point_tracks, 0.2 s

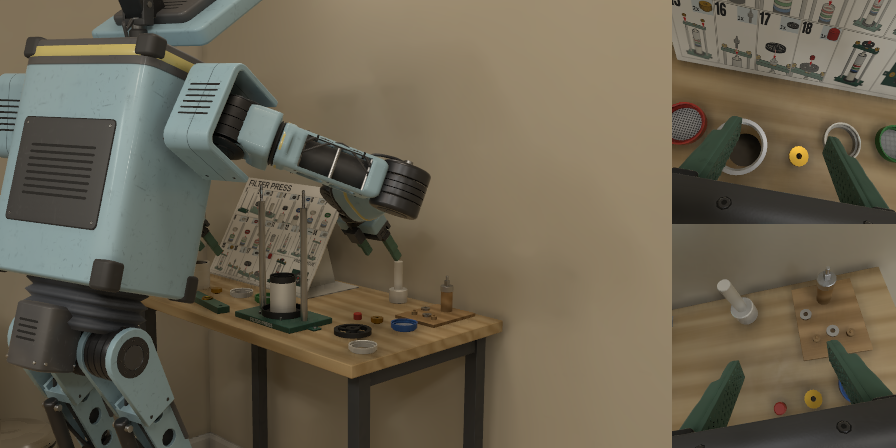R 105 65 2109, 45 68 58, 71 12 -70, 79. L -334 63 2392, 47 71 52, 64 13 -76, 78. Base. Camera 570, 0 -99 -16
0: (357.7, 215.6, 2.040)
1: (364.8, 248.0, 2.144)
2: (396.8, 254.0, 2.075)
10: (182.0, 214.0, 2.330)
11: (217.7, 249.7, 2.355)
12: (197.7, 244.2, 2.429)
base: (0.000, 0.000, 0.000)

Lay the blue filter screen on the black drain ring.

0: (366.1, 232.8, 2.041)
1: (377.2, 265.1, 2.141)
2: (405.9, 272.4, 2.064)
10: (182.0, 214.1, 2.330)
11: (217.7, 249.7, 2.355)
12: (197.7, 244.3, 2.429)
